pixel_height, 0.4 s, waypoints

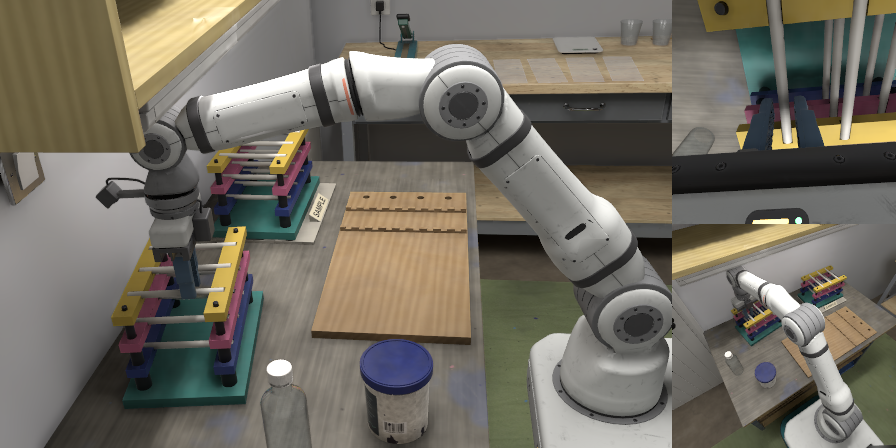R -240 538 813, 0 100 0, 1 0 100, 19. Base. Camera 706, -3 49 87, 100 6 0

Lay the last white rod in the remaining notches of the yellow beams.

R203273184497498511500 B500500500
